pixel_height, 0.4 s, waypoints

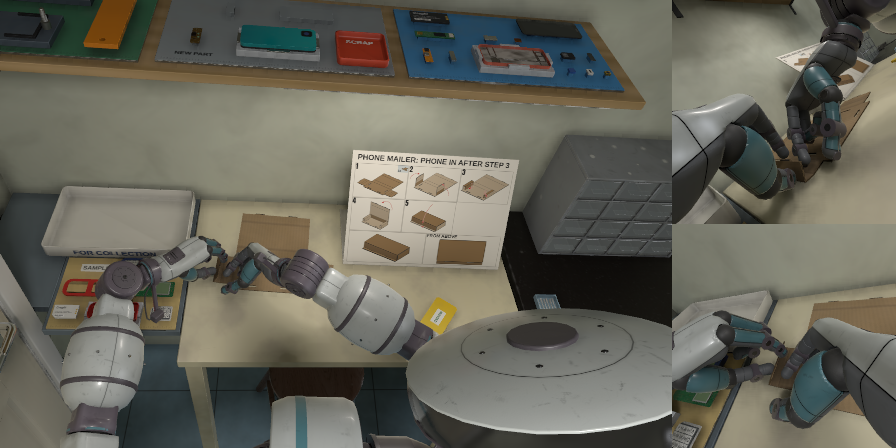R -139 1097 745, -70 69 -16, -6 17 98, 19, tips 21 30 153, 23 85 154, 9 54 93. L -175 1089 783, 42 80 43, -57 61 -56, 8, tips 21 -38 153, 24 -78 155, 9 -54 93. Base. Camera 1122, 8 75 65, 99 -11 0

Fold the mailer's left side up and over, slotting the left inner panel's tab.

R227281016498500499504t500500500i497507501m500500500 L218261042500501500492t508495499i499500500m500500500
